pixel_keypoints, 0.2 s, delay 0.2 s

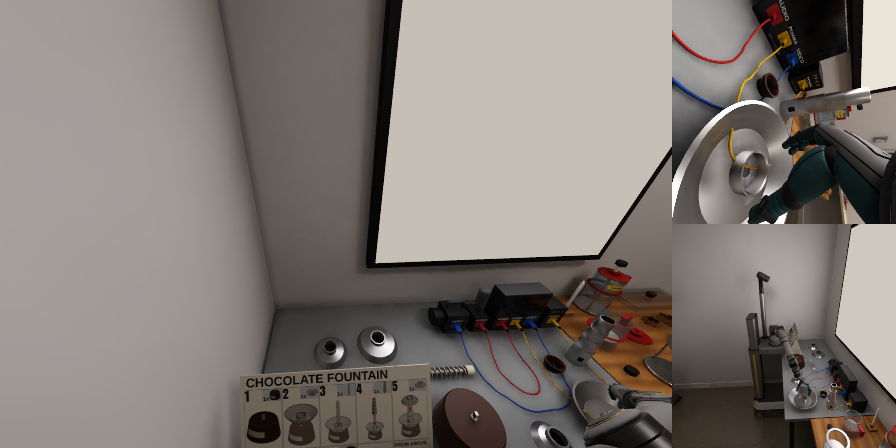R 756 497 584, 41 87 26, 41 -43 81, 77, tips 13 -6 104, 18 84 105, 3 85 105. Base. Camera 784, 0 -88 -47

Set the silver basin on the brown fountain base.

R777747535791823541772765526t500504500i500496501m500496500 B500500500
